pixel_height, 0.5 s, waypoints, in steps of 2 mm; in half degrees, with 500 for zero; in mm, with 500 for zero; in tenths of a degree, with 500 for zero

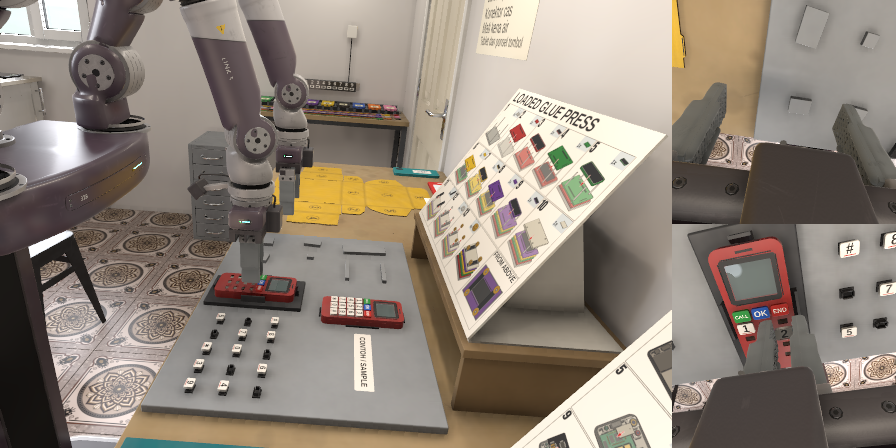R -112 365 646, 1 100 0, -3 0 -100, 15. L -75 331 899, 1 100 0, -3 0 -100, 94. Base. Camera 1274, 3 39 92, 100 -7 0

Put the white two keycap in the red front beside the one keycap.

R252271448500500501497 L289199472500501501500 B500500500
